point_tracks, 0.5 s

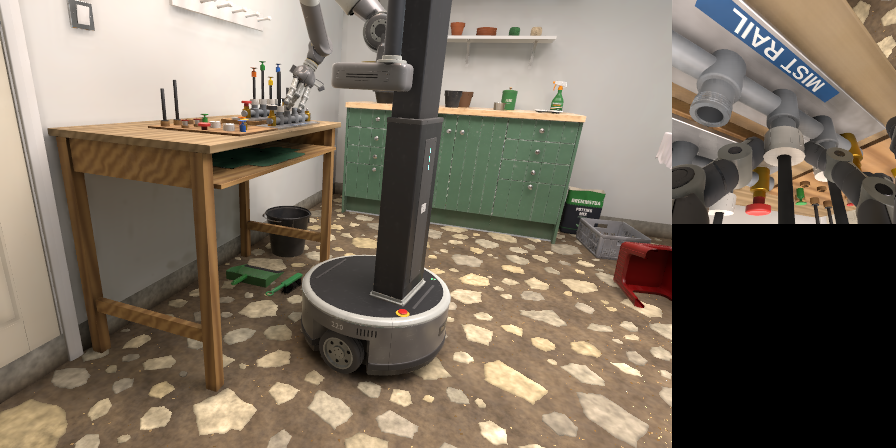R -203 -507 1703, -50 86 7, 33 26 -91, 31, tips 0 -28 176, 30 100 175, 0 26 178, -30 97 175. Base. Camera 999, 5 -95 -32
0: (301.3, 79.0, 1.695)
1: (286.1, 104.1, 1.726)
2: (288.8, 104.0, 1.680)
3: (0.000, -0.028, 0.176)
4: (0.030, 0.100, 0.175)
5: (0.000, 0.026, 0.178)
6: (-0.030, 0.097, 0.175)
base: (0.000, 0.000, 0.000)

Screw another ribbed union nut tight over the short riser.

0: (302.4, 78.7, 1.670)
1: (288.3, 103.9, 1.719)
2: (287.0, 103.7, 1.683)
3: (0.000, -0.018, 0.173)
4: (0.030, 0.098, 0.175)
5: (0.000, 0.011, 0.173)
6: (-0.030, 0.095, 0.176)
